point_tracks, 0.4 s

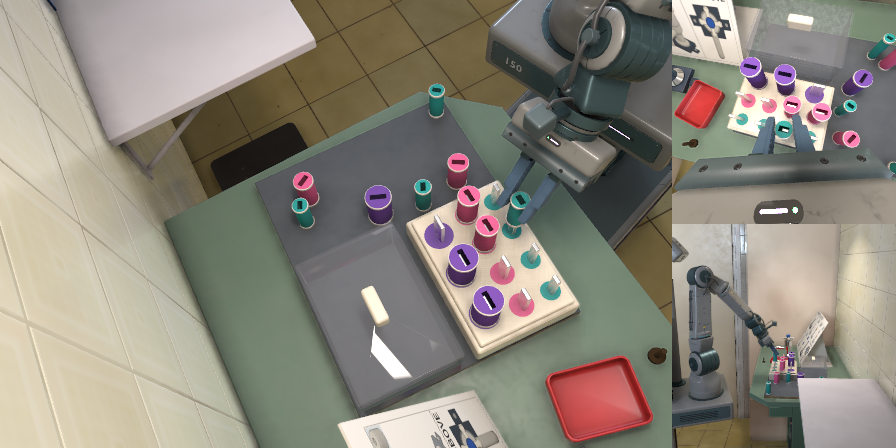R 224 -24 787, -30 71 64, -68 -63 38, 23. Camera 874, -13 -40 -91
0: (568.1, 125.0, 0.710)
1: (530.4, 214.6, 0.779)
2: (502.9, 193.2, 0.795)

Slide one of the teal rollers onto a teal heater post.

0: (563.0, 139.9, 0.739)
1: (519.9, 219.4, 0.811)
2: (507.4, 209.5, 0.819)
